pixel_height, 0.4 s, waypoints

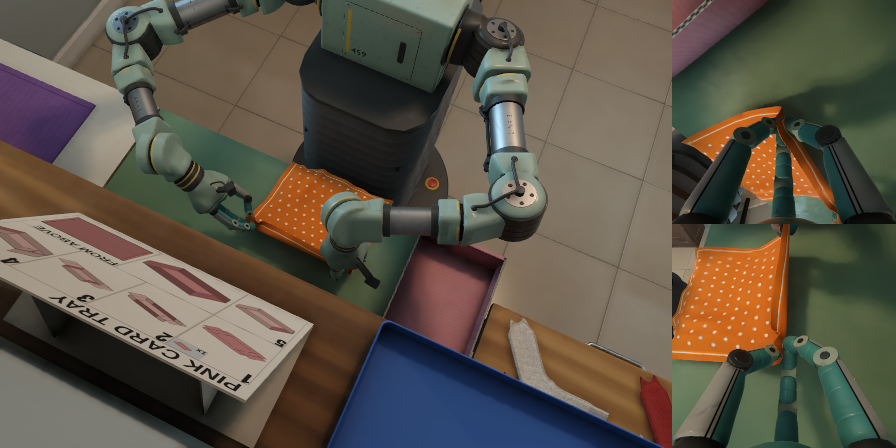R -156 1128 480, 64 71 -29, -68 36 -64, 0, tips 0 -6 146, 11 0 148, 4 5 143. L 48 1126 384, 0 100 0, -42 0 -91, 0, tips 0 9 149, 5 -3 148, -5 -4 149. Base. Camera 1191, 3 92 39, 100 -3 0

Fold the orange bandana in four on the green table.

R237238057500500500535t500525483i464485471m520481478 L333282059499500500542t500470480i468519470m536522467 B500500500
